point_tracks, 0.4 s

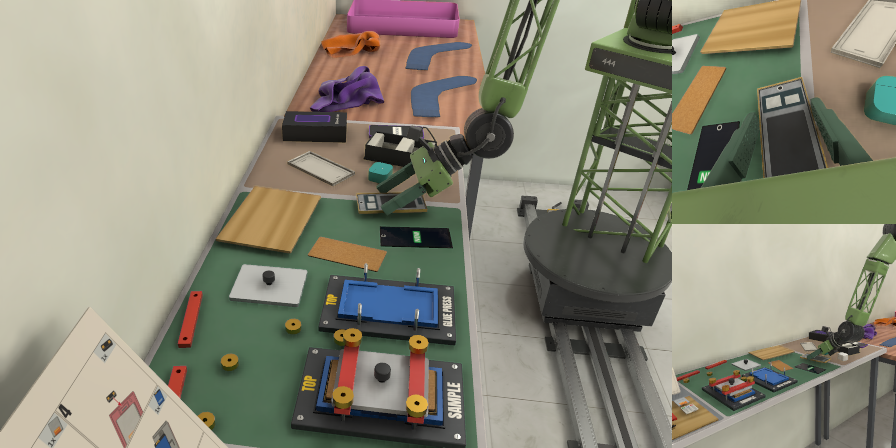R 97 -51 1181, -80 51 30, -5 -57 82, 66. Base. Camera 1470, 0 -82 -57
0: (432.7, 166.1, 1.145)
1: (385.2, 209.7, 1.146)
2: (380.0, 187.2, 1.216)
base: (0.000, 0.000, 0.000)

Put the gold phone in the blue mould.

0: (437.3, 164.2, 1.067)
1: (385.1, 209.1, 1.073)
2: (381.6, 186.7, 1.139)
